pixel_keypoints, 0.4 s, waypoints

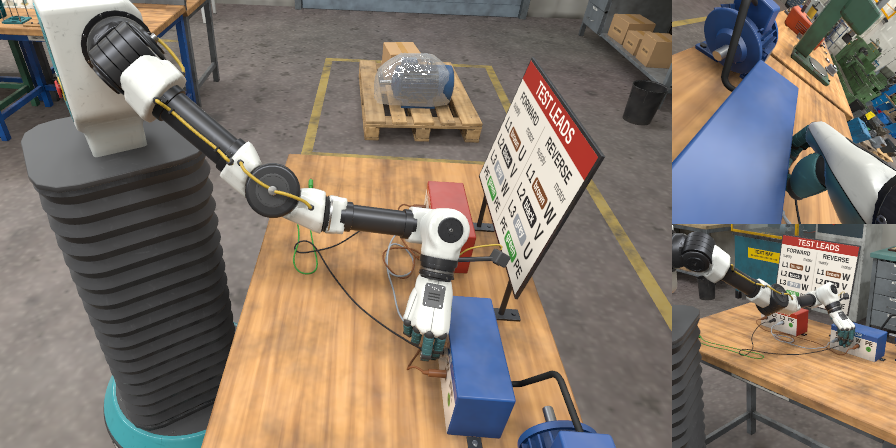R 171 227 903, -4 79 61, -24 59 -77, 6, tips 9 34 124, 23 55 126, 7 55 125, -10 42 57, -21 41 51. Base. Camera 780, 2 -79 -61

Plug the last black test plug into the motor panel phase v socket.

R602614500592677497592690502t507518494i498488495m499491496r500500500l500501499 B500500500
